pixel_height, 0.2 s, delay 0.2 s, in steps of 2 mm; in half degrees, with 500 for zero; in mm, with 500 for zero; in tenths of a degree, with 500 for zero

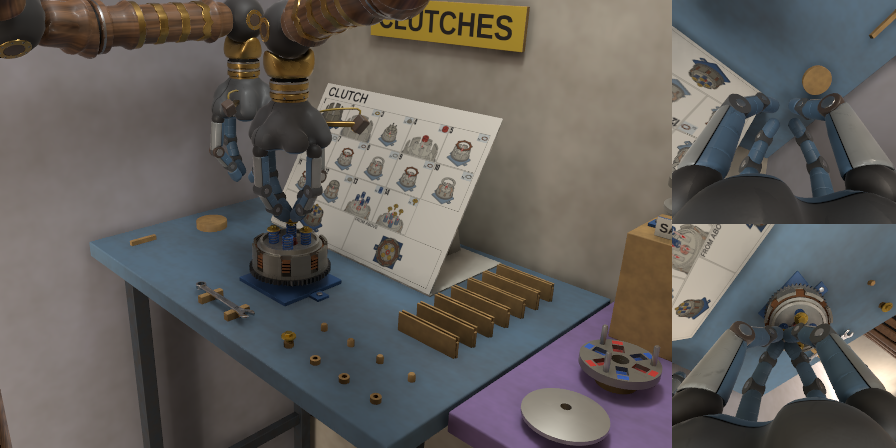R -68 371 1003, 0 100 -1, -73 0 -68, 8, tips 0 -15 177, 12 -1 176, 0 13 176, -12 0 176. L -167 374 1233, 0 100 0, -79 0 -62, 26, tips 0 23 179, 23 0 179, 0 -23 179, -23 0 179. Base. Camera 1307, 0 36 93, 100 -1 0

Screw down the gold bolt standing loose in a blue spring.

R290210468500413500506t500498502i505501503m500504503r495500503 L246169467500500500501t500500500i500500500m500500500r500500500 B500500500
